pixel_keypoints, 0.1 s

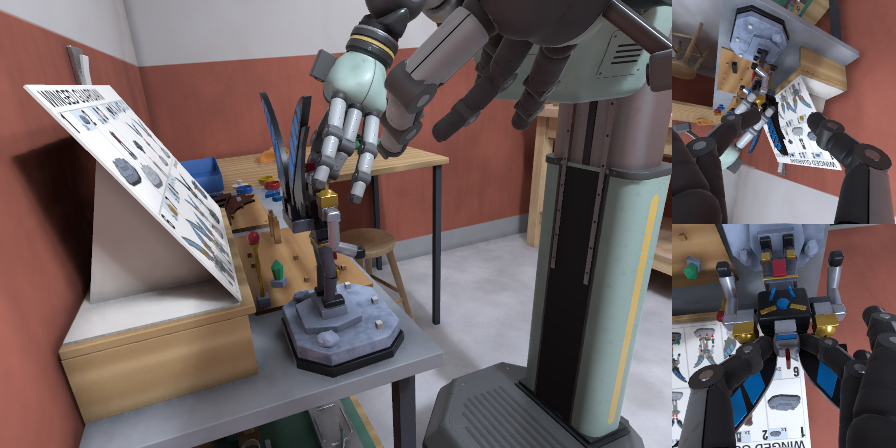R -21 -64 512, -40 91 13, 32 27 -91, 22, tips 0 -18 143, 23 78 145, 0 22 146, -23 77 145. L 64 -68 292, -39 57 72, -72 30 -62, 44, tips 0 32 145, 23 -103 129, 0 -30 147, -23 -102 129. Base. Camera 345, -8 -94 -34

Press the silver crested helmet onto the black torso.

R521286500478419505489427496t500497500i500500500m500502500r500501500 L718116500559368495614346505t500500500i500500500m500500500r500501501 B500500500
